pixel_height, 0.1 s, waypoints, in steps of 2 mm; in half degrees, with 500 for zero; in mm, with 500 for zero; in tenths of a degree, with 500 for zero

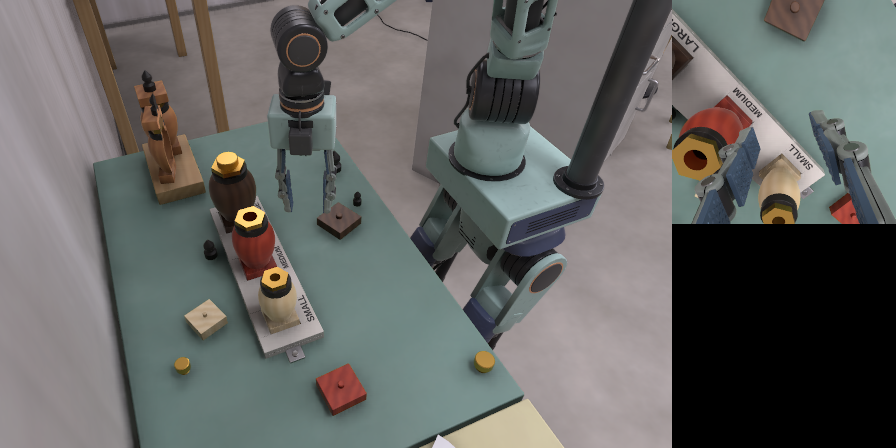R -50 592 659, 0 100 0, 100 0 -5, 52. Base. Camera 1673, 0 70 71, 100 0 0

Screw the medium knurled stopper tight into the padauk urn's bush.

R320208537500481500500 B501500500
